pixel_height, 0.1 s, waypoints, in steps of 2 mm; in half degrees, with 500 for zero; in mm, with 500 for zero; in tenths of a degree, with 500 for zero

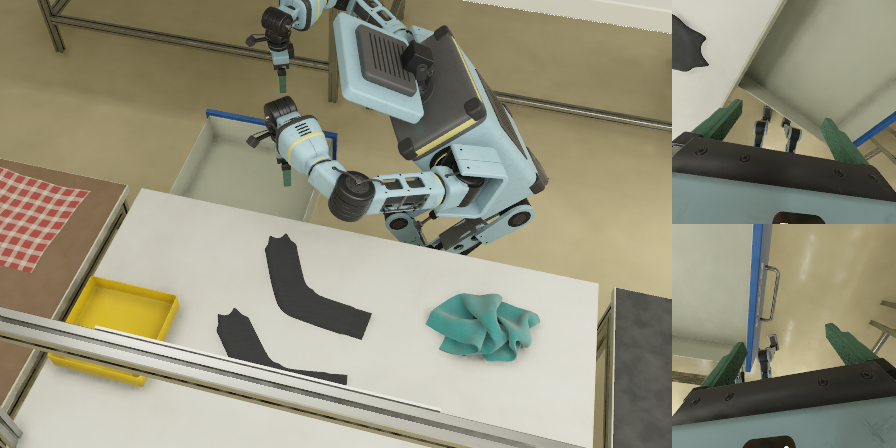R -156 1526 1763, 0 100 0, -18 0 98, 110. L -126 1515 1372, 0 100 0, -18 0 98, 110. Base. Camera 2446, 1 79 61, 100 -1 0

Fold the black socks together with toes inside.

R279074464 L283163470
